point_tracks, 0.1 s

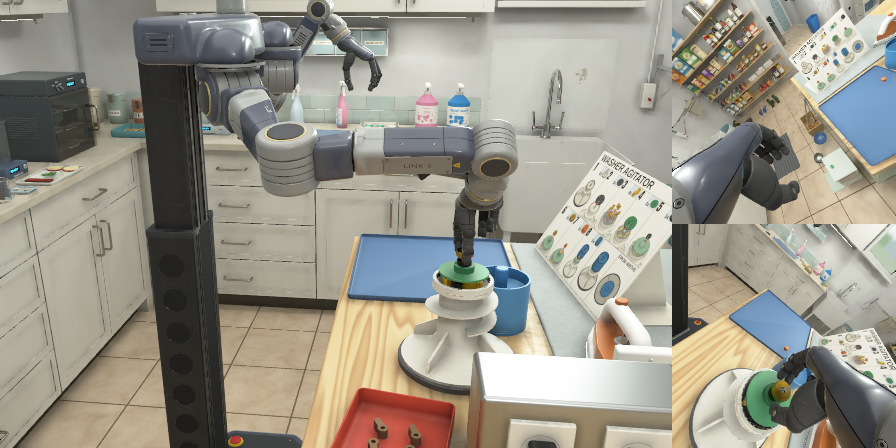R 225 48 1085, 0 94 34, 10 -34 94, 35, tips 15 22 124, 24 72 125, 6 72 125, -10 40 66, -21 39 59. L 70 -388 1754, 0 94 34, -99 -3 10, 40, tips 15 -19 124, 21 -74 125, 4 -75 125, -12 -75 122, -27 -77 109. Base. Camera 635, 0 -94 -34
0: (469.4, 184.1, 1.044)
1: (465.7, 256.5, 1.059)
2: (462.6, 244.6, 1.110)
3: (0.015, 0.022, 0.124)
4: (0.024, 0.072, 0.125)
5: (0.006, 0.072, 0.125)
6: (-0.010, 0.040, 0.066)
7: (-0.021, 0.039, 0.059)
10: (360.2, 40.9, 1.713)
11: (349.1, 85.0, 1.757)
12: (370.4, 85.3, 1.751)
13: (0.015, -0.019, 0.124)
14: (0.021, -0.074, 0.125)
15: (0.004, -0.075, 0.125)
16: (-0.012, -0.075, 0.122)
17: (-0.027, -0.077, 0.109)
base: (0.000, 0.000, 0.000)

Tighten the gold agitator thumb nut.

0: (469.7, 183.5, 1.044)
1: (470.7, 254.9, 1.063)
2: (458.1, 244.9, 1.106)
3: (0.015, 0.026, 0.124)
4: (0.024, 0.068, 0.125)
5: (0.007, 0.067, 0.125)
6: (-0.010, 0.040, 0.065)
10: (360.2, 40.8, 1.714)
11: (349.0, 85.0, 1.757)
12: (370.4, 85.3, 1.751)
14: (0.021, -0.073, 0.125)
17: (-0.027, -0.078, 0.109)
